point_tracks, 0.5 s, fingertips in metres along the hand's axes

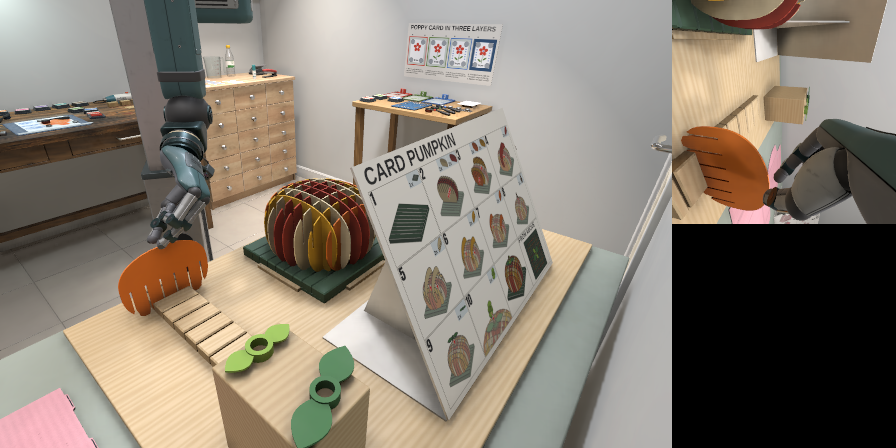R -256 19 549, -45 86 -24, 75 22 -62, 3, tips 16 33 125, 16 60 126, 7 43 74. Base. Camera 1246, 1 -88 -47
0: (202.9, 168.0, 0.578)
1: (155.5, 234.3, 0.557)
2: (162.9, 238.1, 0.542)
3 thumb: (0.016, 0.033, 0.125)
4 index: (0.016, 0.060, 0.126)
5 middle: (0.007, 0.043, 0.074)
base: (0.000, 0.000, 0.000)

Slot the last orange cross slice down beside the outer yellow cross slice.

0: (205.0, 176.3, 0.585)
1: (158.9, 242.4, 0.562)
2: (165.3, 245.8, 0.550)
3 thumb: (0.015, 0.039, 0.125)
4 index: (0.016, 0.054, 0.126)
base: (0.000, 0.000, 0.001)
